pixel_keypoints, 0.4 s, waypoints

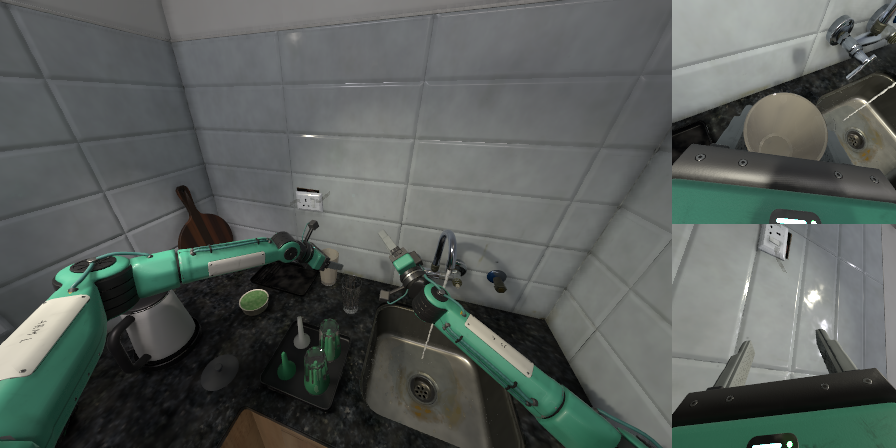R 153 53 673, -36 -65 66, -42 -52 -74, 76. L -12 129 788, 65 31 70, 58 39 -71, 71. Base. Camera 696, 0 -88 -48

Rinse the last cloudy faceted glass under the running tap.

R572572499 L486550382518569407504553393 B500500500
